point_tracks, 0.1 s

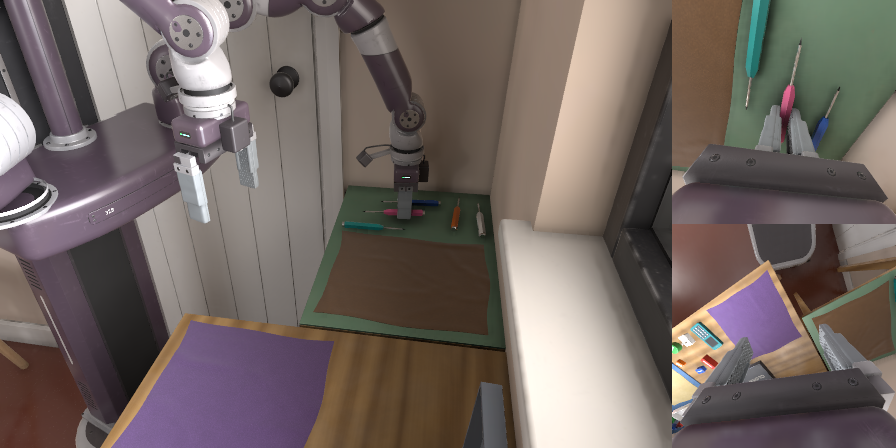R -154 -41 702, 3 83 55, 50 -49 71, 94. L 148 -30 1100, 4 83 55, 10 -55 83, 14. Base. Camera 1371, -3 -83 -55
0: (209.8, 110.8, 0.636)
1: (195.2, 212.8, 0.662)
2: (249.7, 176.0, 0.743)
10: (405.3, 159.6, 1.034)
11: (403.1, 205.3, 1.114)
12: (403.3, 213.6, 1.086)
base: (0.000, 0.000, 0.000)

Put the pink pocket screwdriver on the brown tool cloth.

0: (209.0, 110.4, 0.636)
1: (194.7, 212.6, 0.662)
2: (249.2, 175.6, 0.743)
10: (406.5, 156.0, 1.005)
11: (402.7, 203.8, 1.084)
12: (405.6, 211.0, 1.060)
